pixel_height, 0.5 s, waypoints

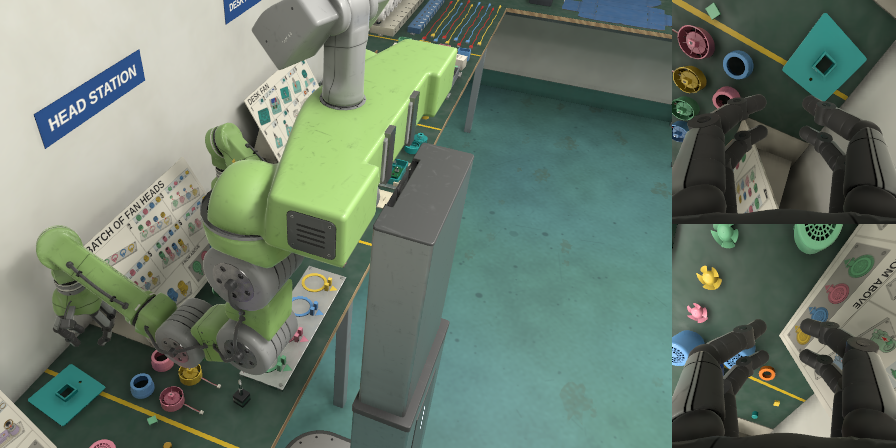R -253 1057 1277, 0 100 0, -98 0 -22, 33, tips 19 -25 147, 18 25 147, -18 25 146, -18 -25 146. L -502 1035 855, 0 100 0, -100 0 -8, 36, tips 18 26 146, 18 -26 147, -18 -26 147, -18 26 147. Base. Camera 1197, 2 64 77, 100 -3 0

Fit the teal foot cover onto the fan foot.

R232219140500500500501t500500500i500501500m500501500r500500500 L058381050501484500501t500500500i500500500m500500500r500500500
